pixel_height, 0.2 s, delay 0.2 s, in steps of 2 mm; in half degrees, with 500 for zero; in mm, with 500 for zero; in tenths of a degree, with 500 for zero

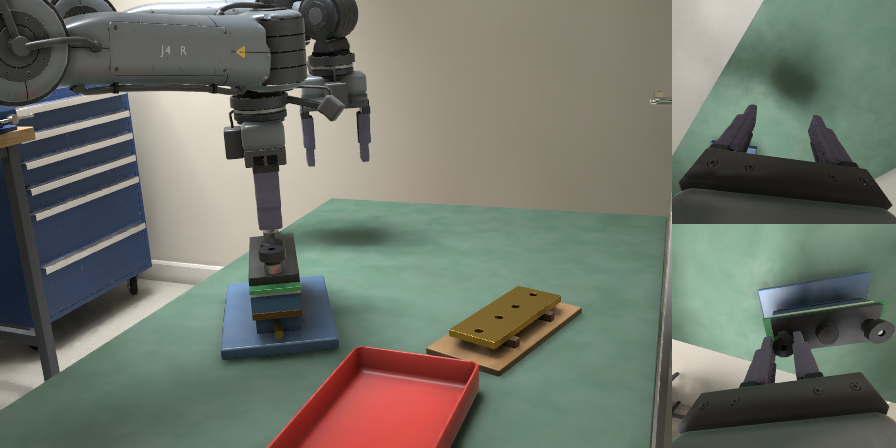R -100 259 907, 0 100 0, 14 0 -99, 27. L -12 234 1136, 0 100 0, 99 0 11, 72. Base. Camera 1237, -2 29 96, 100 6 0

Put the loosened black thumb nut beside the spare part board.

R268212490500435500473 L337154501 B500500500
